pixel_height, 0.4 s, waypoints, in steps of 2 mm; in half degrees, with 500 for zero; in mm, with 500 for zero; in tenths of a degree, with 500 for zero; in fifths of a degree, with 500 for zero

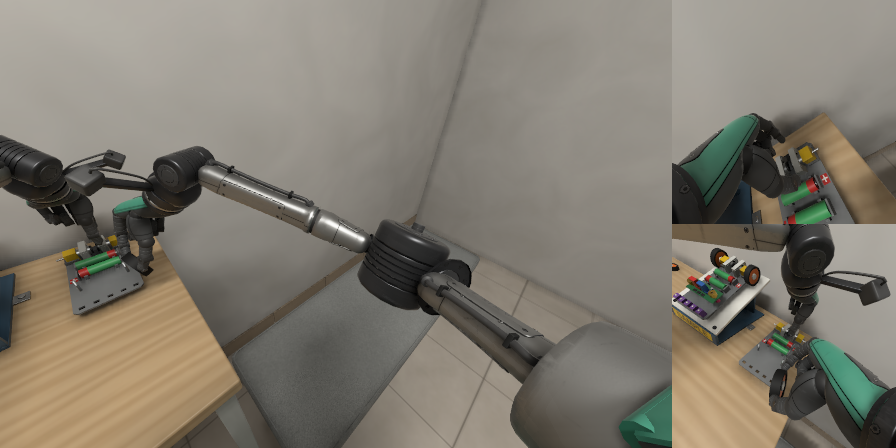R -345 319 315, -23 93 -29, -84 -4 54, 27, tips 14 17 124, 15 74 125, 6 46 62, -10 43 56, -22 41 51. L -505 347 414, 0 100 1, 71 1 -70, 36, tips 15 -12 124, 15 -82 125, 6 -44 74, -10 -40 66, -21 -39 59. Base. Head -20 26. Camera 1264, 4 58 81, 100 -6 0

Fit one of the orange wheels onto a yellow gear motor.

R140252470475514516485t501512498i502488498m500500500r500500500l500500500 L093230459500500500499t500500500i500500500m500500500r500500500l501500500 B500500500
